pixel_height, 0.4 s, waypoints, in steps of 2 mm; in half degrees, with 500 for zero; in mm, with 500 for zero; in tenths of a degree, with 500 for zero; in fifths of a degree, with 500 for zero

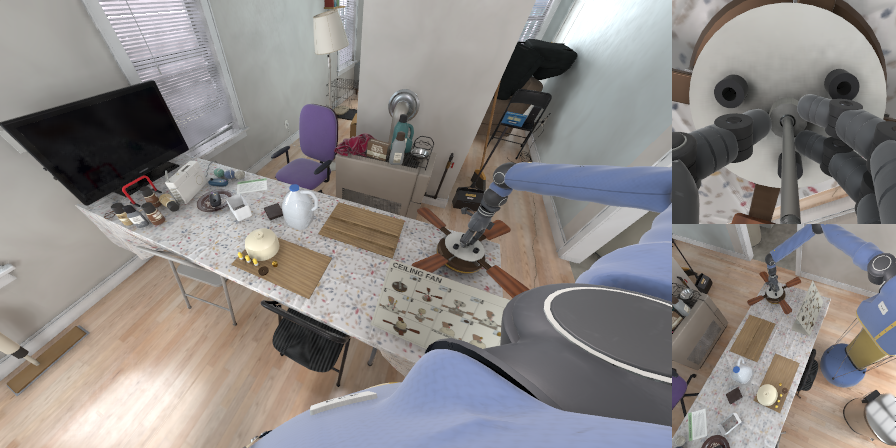R 601 817 672, 0 100 -1, 79 1 61, 18, tips 0 -21 176, 15 19 178, -15 20 178. Base. Head -23 46. Camera 1699, 0 72 69, 100 1 0

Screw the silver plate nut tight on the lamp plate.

R466241438500499500482t500505499i500497499m500496499 E501500
